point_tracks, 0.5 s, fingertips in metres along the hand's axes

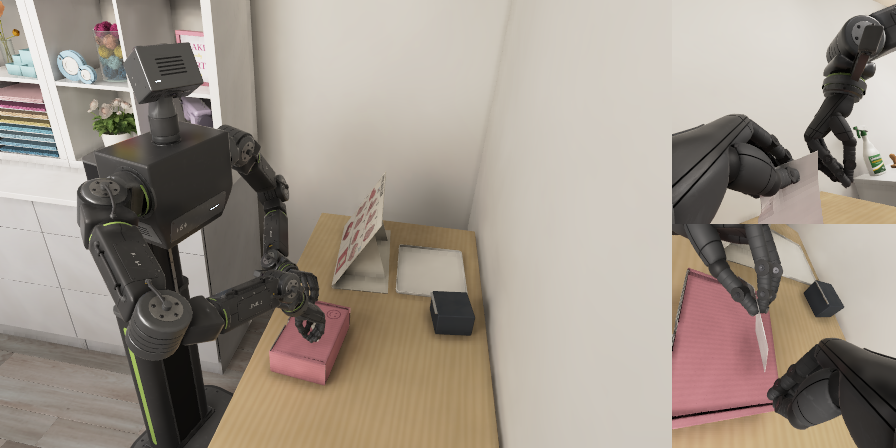R -76 277 1167, -15 89 43, 83 -13 55, 0, tips 11 37 102, 19 41 105, 3 42 106, -11 42 102, -23 44 91. L -80 207 1235, 28 82 -50, -62 55 56, 0, tips 15 -38 104, 18 -47 105, 3 -43 105, -10 -38 102, -23 -41 92. Base. Camera 979, 3 -87 -50
0: (310.8, 293.7, 1.116)
1: (301.4, 334.3, 1.161)
2: (308.3, 332.2, 1.172)
3 thumb: (0.011, 0.037, 0.102)
4 index: (0.019, 0.041, 0.105)
5 middle: (0.003, 0.042, 0.106)
6 ring: (-0.011, 0.042, 0.102)
7 little: (-0.023, 0.044, 0.091)
10: (294.3, 262.0, 1.295)
11: (302.9, 302.6, 1.241)
12: (307.3, 299.1, 1.230)
13 thumb: (0.015, -0.038, 0.104)
14 index: (0.018, -0.047, 0.105)
15 middle: (0.003, -0.043, 0.105)
16 ring: (-0.010, -0.038, 0.102)
17 little: (-0.023, -0.041, 0.092)
base: (0.000, 0.000, 0.000)

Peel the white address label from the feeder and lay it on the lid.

0: (310.9, 293.9, 1.116)
1: (301.5, 334.4, 1.161)
2: (308.4, 332.3, 1.172)
5 middle: (0.003, 0.041, 0.105)
6 ring: (-0.010, 0.042, 0.102)
10: (293.3, 270.5, 1.307)
11: (302.4, 311.4, 1.258)
12: (306.0, 308.3, 1.245)
13 thumb: (0.012, -0.050, 0.099)
14 index: (0.017, -0.038, 0.102)
15 middle: (0.004, -0.038, 0.102)
16 ring: (-0.010, -0.038, 0.101)
17 little: (-0.023, -0.040, 0.092)
